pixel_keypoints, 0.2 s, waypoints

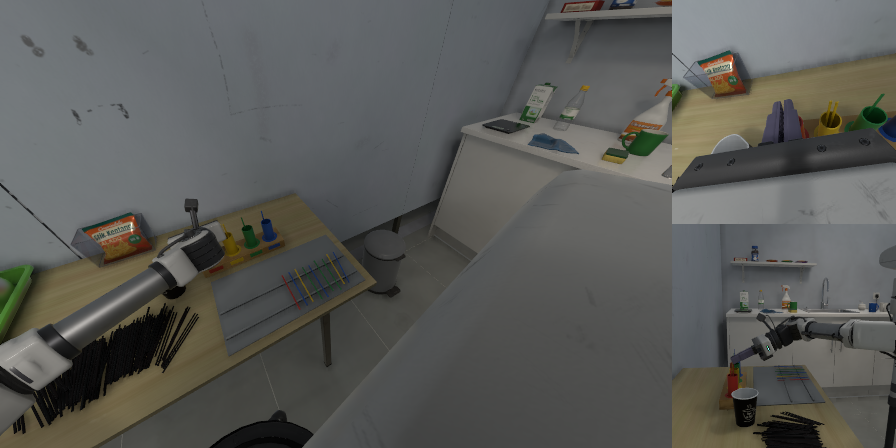R -387 22 622, -56 -14 82, 79 -39 47, 3. Base. Camera 570, 0 -77 -64

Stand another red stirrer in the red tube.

R364524504358513507364510501 B500500500
